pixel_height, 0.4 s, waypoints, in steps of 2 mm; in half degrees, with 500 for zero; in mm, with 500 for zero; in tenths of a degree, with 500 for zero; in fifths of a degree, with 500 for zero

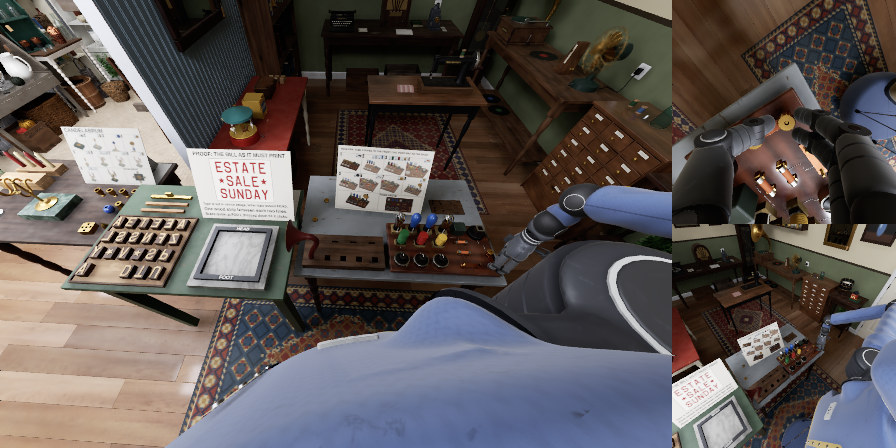R 628 805 385, -1 100 0, -63 -1 -78, 23, tips 0 -23 177, 15 22 179, -15 22 179. Base. Head -20 54. Camera 877, 0 81 58, 100 1 0

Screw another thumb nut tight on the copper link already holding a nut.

R496261036500408500499t500500500i500500500m500499500 B500500500
